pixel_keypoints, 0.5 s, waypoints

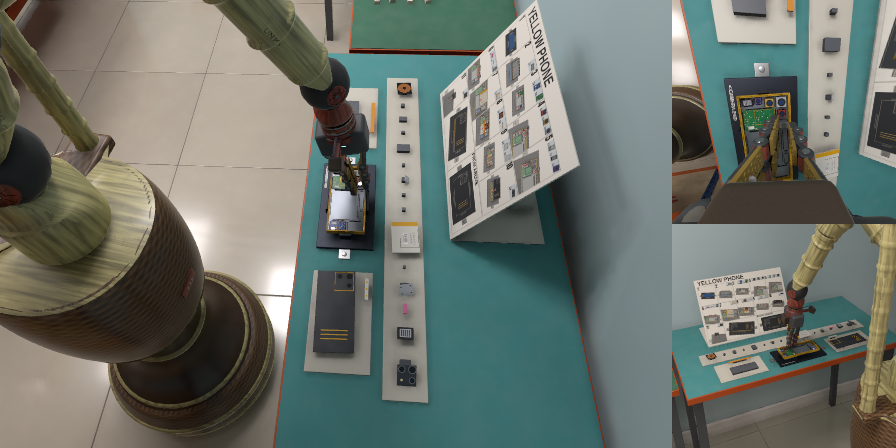R 49 -90 955, 24 49 84, 97 -6 -24, 13. Base. Camera 835, -3 -50 -86

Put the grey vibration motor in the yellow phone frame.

R509383503511439504532436501
